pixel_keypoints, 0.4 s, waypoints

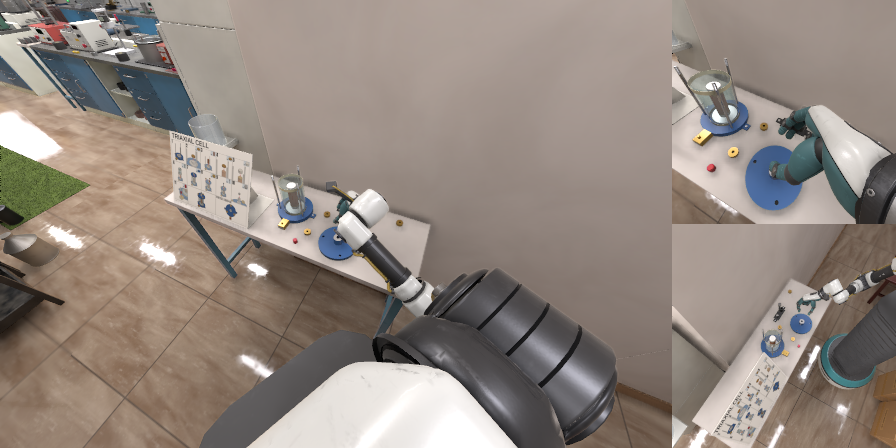R 10 -33 739, -45 45 77, 30 -73 61, 45, tips 15 17 124, 24 77 125, 6 78 125, -10 40 65, -22 39 59. Base. Head -35 50. Camera 714, 0 -64 -77

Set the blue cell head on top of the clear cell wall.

R520487606499523591505499594t500497500i500502500m501501500r500500501l501500500 B500500500
